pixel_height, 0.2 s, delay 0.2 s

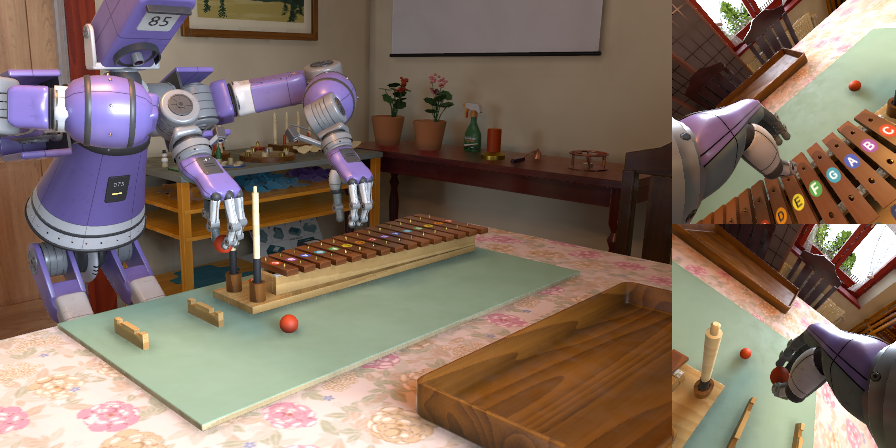R -185 281 1089, 0 100 0, 68 0 -73, 24, tips 15 26 124, 24 64 126, 6 65 125, -10 43 56. L 24 295 1312, -1 100 0, -56 0 83, 36, tips 15 -22 125, 24 -73 126, 6 -72 125, -10 -40 66. Base. Camera 448, 0 23 97, 100 0 0

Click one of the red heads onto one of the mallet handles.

R243186243500500500485t502511498i499493498m500496499r500500500 L346216153500500500499t500500500i500500500m500500500r500500500
